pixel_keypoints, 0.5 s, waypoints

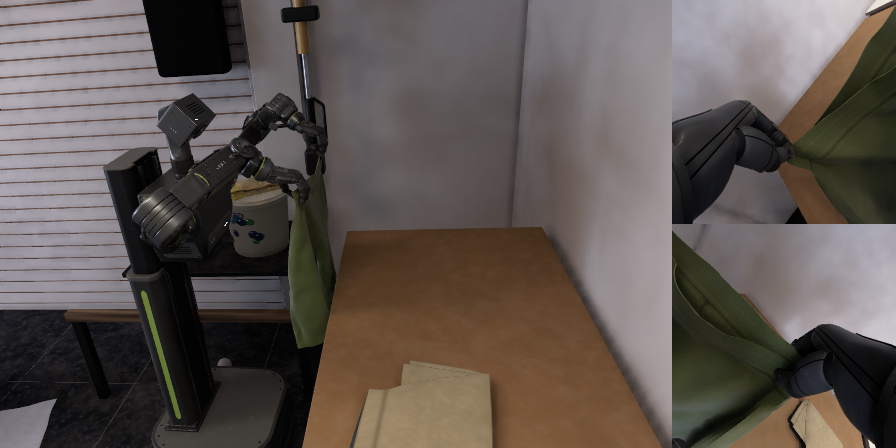R -100 -66 1387, 33 83 45, 93 -37 0, 0, tips 15 42 101, 18 53 105, 3 48 104, -10 46 102, -23 48 92. L -54 -227 1676, 31 90 31, -85 11 52, 0, tips 14 -41 102, 14 -48 106, 4 -41 103, -10 -39 102, -23 -41 92. Base. Camera 888, -8 -90 -43

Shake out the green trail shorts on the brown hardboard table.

R452441523464500521469496521t500512493i499486495m501496498r500500500l500500500 L476373517484425518489424518t502483491i502517493m500503499r500500500l500500500 B500500500
